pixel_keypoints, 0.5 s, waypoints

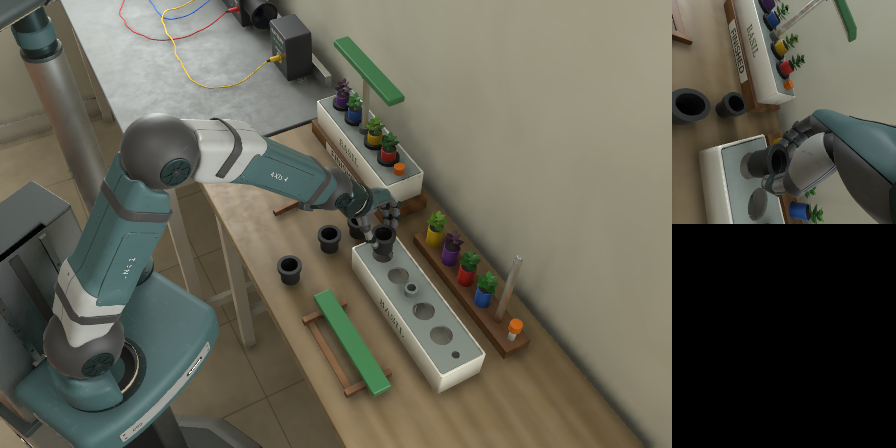R 94 16 1321, 27 74 61, 52 -65 55, 46, tips 16 15 124, 21 76 125, 4 76 125. Base. Camera 1154, 0 -65 -76

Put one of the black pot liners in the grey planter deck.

R531445502539525505552501499t500512498i500491499m500496499 B500500500
